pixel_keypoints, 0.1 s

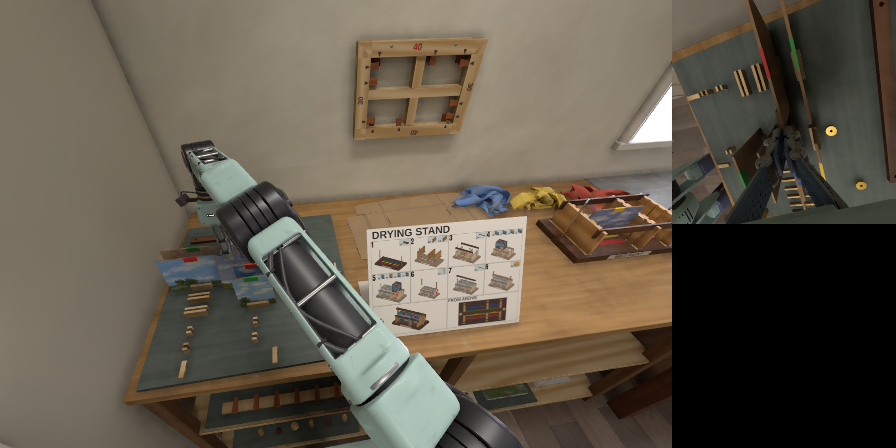R -302 82 811, 3 84 54, -16 -53 83, 3. Base. Camera 746, 0 -75 -67

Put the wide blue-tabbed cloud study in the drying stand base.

R380484484391541492391535483 B500500500
